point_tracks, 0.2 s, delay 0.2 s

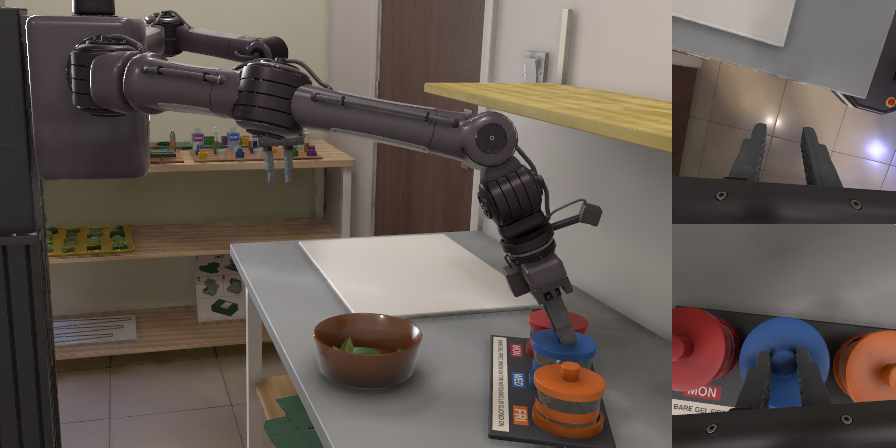R 310 145 1061, 40 88 23, 0 26 -97, 22. L -129 -107 1800, 5 100 8, -91 8 -42, 31. Base. Camera 490, 2 -97 -25
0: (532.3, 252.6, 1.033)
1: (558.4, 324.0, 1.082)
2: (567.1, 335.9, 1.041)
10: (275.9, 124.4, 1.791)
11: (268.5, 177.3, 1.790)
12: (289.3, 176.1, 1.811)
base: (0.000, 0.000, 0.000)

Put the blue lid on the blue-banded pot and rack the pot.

0: (531.5, 257.0, 1.035)
1: (556.1, 326.2, 1.091)
2: (567.9, 342.5, 1.036)
10: (275.8, 124.4, 1.791)
11: (268.4, 177.3, 1.790)
12: (289.2, 176.1, 1.811)
